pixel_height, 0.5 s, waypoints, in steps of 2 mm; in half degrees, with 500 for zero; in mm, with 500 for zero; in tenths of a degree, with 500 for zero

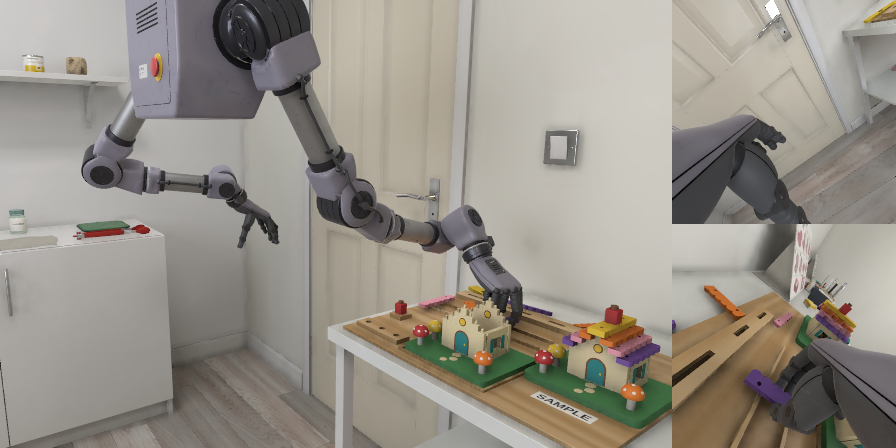R 361 405 1051, 0 100 0, 59 0 -81, 17, tips 15 31 124, 22 63 125, 5 63 125, -12 41 57, -27 39 53. L -233 345 1524, -1 100 1, -81 0 -59, 96, tips 15 12 123, 26 -105 124, 5 -106 125, -16 -106 122, -40 -102 103. Base. Camera 1237, 0 18 98, 100 -1 0

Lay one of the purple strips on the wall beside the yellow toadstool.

R502289449500500500485t501508498i500496499m500495498r500502498l500502498 L257241446 B500500500
